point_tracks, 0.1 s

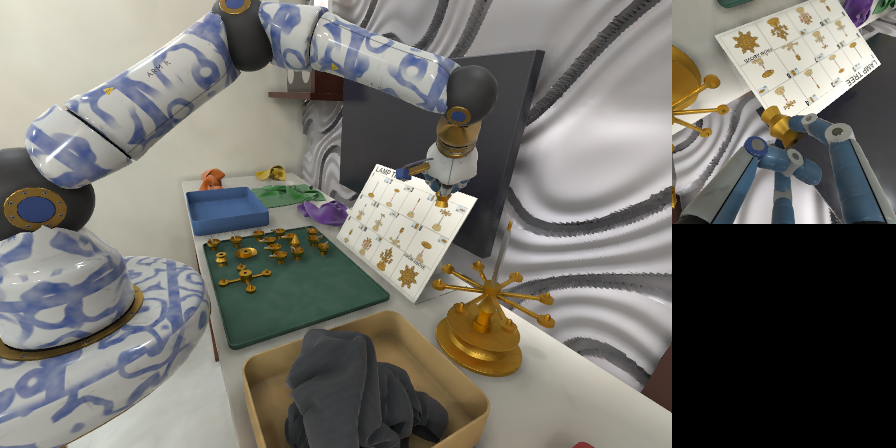R 225 -71 629, 20 40 90, 23 -91 35, 26, tips 0 28 102, 15 6 146, -17 7 147. Base. Camera 1255, 4 -92 -39
0: (451.5, 154.4, 0.521)
1: (441.9, 198.6, 0.621)
2: (444.3, 179.6, 0.637)
3: (0.000, 0.028, 0.102)
4: (0.015, 0.006, 0.146)
5: (-0.017, 0.007, 0.147)
base: (0.000, 0.000, 0.000)

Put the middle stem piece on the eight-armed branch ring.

0: (482.0, 147.0, 0.474)
1: (469.6, 192.8, 0.574)
2: (471.5, 179.0, 0.585)
4: (0.004, 0.005, 0.141)
5: (-0.004, 0.005, 0.141)
